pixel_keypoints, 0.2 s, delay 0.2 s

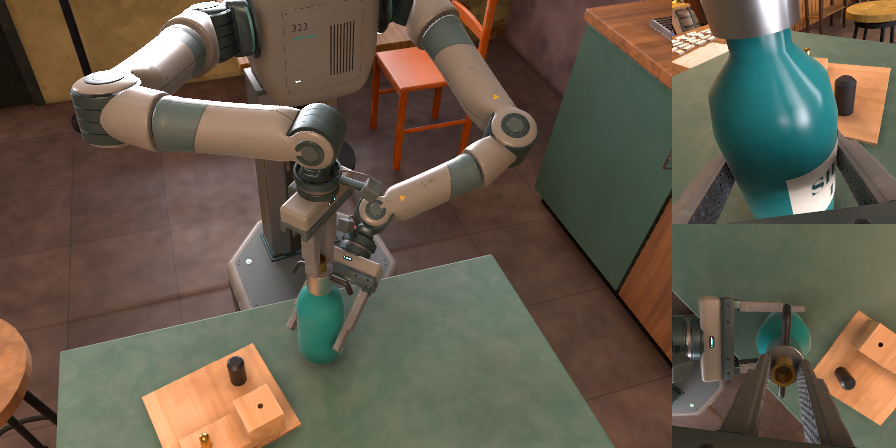R -27 63 985, -1 70 71, -55 59 -59, 29. L -38 205 1104, -43 87 -25, -88 -34 33, 87. Camera 998, 1 -70 -71

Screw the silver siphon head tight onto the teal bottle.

R482478500493552490472559510 L506577500456646498502678501
